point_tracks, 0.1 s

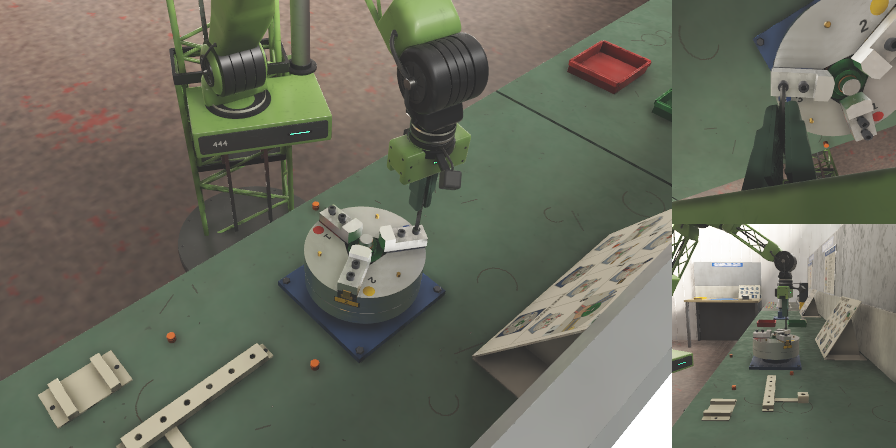R 131 -26 936, -2 69 72, -88 33 -35, 5. Base. Camera 838, 2 -70 -72
0: (428.1, 146.7, 0.849)
1: (424.4, 203.7, 0.941)
2: (411.1, 209.0, 0.932)
base: (0.000, 0.000, 0.000)

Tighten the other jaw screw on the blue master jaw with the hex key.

0: (429.3, 146.6, 0.850)
1: (425.2, 205.6, 0.938)
2: (412.9, 206.8, 0.935)
